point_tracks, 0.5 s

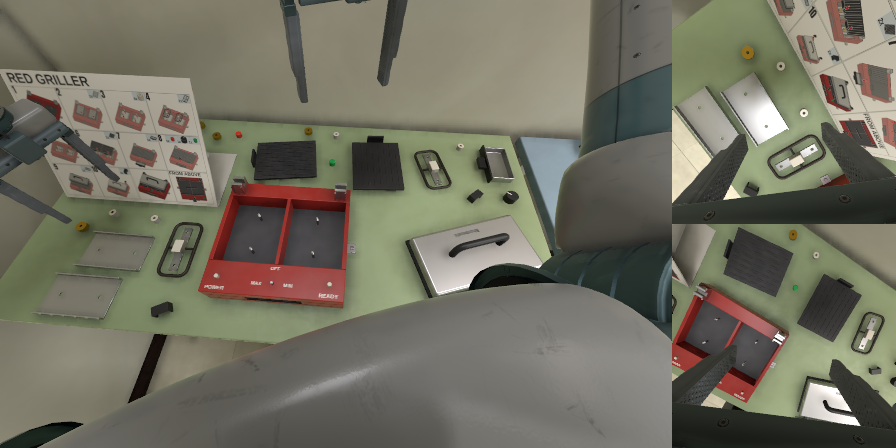R 13 -228 421, 0 49 87, 95 -28 16, 128. L -493 -58 512, 0 49 87, 46 -78 43, 102. Base. Camera 589, 0 -49 -87
0: (345.7, -12.0, 0.316)
1: (298.8, 91.5, 0.410)
2: (384.8, 73.9, 0.433)
10: (21.7, 149.3, 0.407)
11: (111.3, 172.5, 0.539)
12: (57.5, 217.4, 0.486)
base: (0.000, 0.000, 0.000)

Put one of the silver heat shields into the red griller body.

0: (345.4, -12.1, 0.316)
1: (298.5, 91.4, 0.409)
2: (384.5, 73.8, 0.432)
10: (38.4, 208.3, 0.468)
11: (107.0, 214.1, 0.602)
12: (77.6, 262.3, 0.545)
